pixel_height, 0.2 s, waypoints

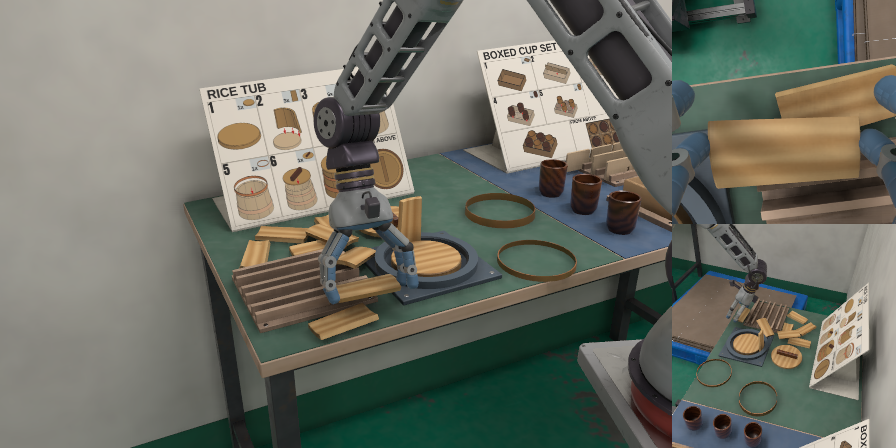R 28 504 821, 10 93 -36, -96 0 -27, 106, tips 18 -61 147, 18 61 146, -18 56 147, -18 -56 147. Camera 562, -2 44 90, 100 5 0

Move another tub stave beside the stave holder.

R357287063500485500499t500500500i500500500m500493500r500507500
